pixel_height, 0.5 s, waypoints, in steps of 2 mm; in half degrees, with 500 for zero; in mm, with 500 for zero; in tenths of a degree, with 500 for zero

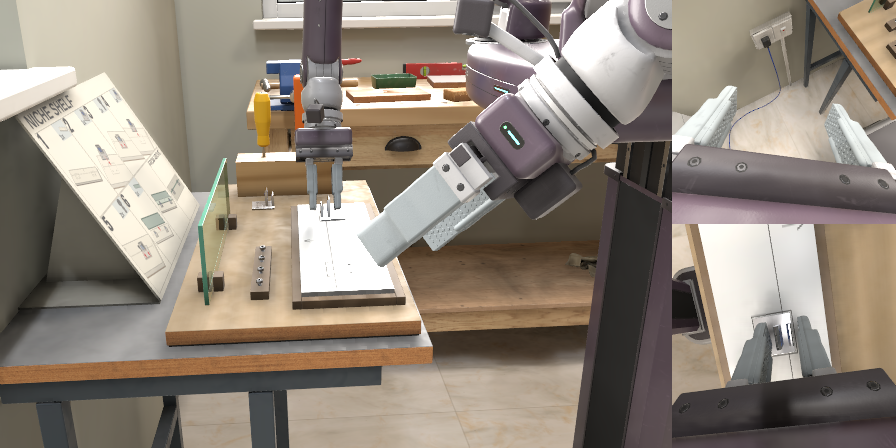R -23 345 1059, 2 91 -42, -100 -1 -7, 29. L 54 174 456, -69 69 19, 47 24 85, 94. Base. Camera 1190, 0 34 94, 100 1 0

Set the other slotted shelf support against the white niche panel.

R324195429500500500504
